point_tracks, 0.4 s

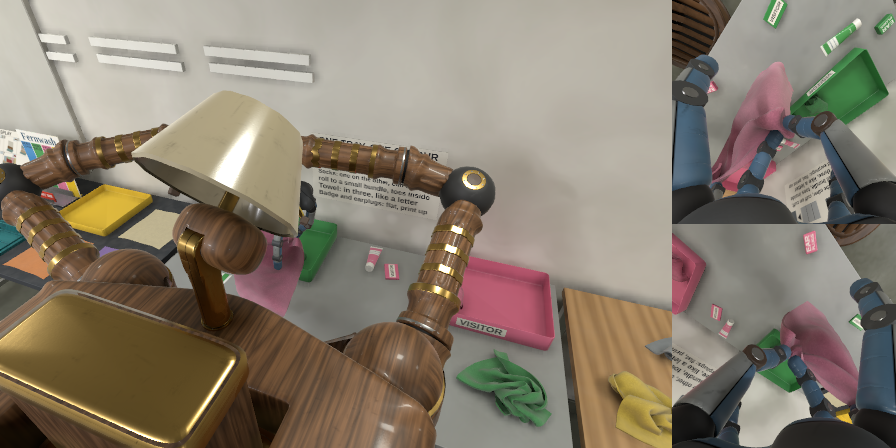R -108 24 1073, 6 69 72, -93 -21 29, 2, tips 0 0 176, 115 0 177, -1 22 176, -115 0 177. L -308 -19 1133, 7 69 72, -93 -21 29, 6, tips 0 11 178, 115 0 177, -1 -14 179, -128 0 172. Base. Camera 1908, -1 -80 -60
0: (289.2, 199.3, 0.987)
1: (299.4, 232.5, 1.070)
2: (292.1, 230.8, 1.076)
3: (0.000, 0.000, 0.176)
4: (0.115, 0.000, 0.177)
5: (-0.001, 0.022, 0.176)
6: (-0.115, 0.000, 0.177)
10: (217.0, 184.6, 1.047)
11: (224.8, 215.4, 1.137)
12: (232.5, 217.3, 1.129)
13: (0.000, 0.011, 0.178)
14: (0.115, 0.000, 0.177)
15: (-0.001, -0.014, 0.179)
16: (-0.128, 0.000, 0.172)
base: (0.000, 0.000, 0.000)

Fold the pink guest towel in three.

0: (298.7, 198.6, 0.992)
1: (307.8, 231.7, 1.075)
2: (301.1, 230.1, 1.080)
3: (0.000, 0.011, 0.168)
5: (0.000, 0.006, 0.167)
10: (226.7, 184.1, 1.053)
11: (234.5, 215.0, 1.141)
12: (240.6, 216.4, 1.136)
13: (0.000, -0.002, 0.170)
15: (0.000, 0.009, 0.164)
16: (-0.129, 0.000, 0.171)
